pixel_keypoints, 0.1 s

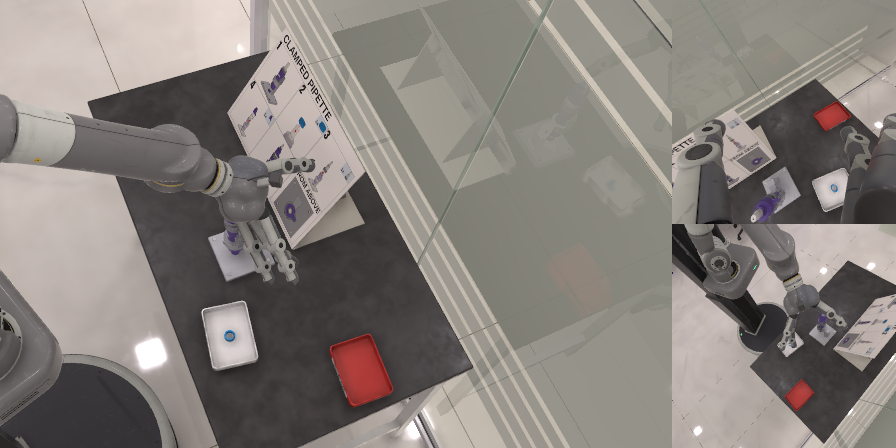R -70 -21 1313, 67 29 69, -15 96 -25, 152, tips 0 -93 176, 30 125 157, 0 90 178, -30 125 157. Camera 1555, 11 -47 -88

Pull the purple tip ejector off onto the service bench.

R404439499466402494438537513t500500500i500500500m500500500r500500500
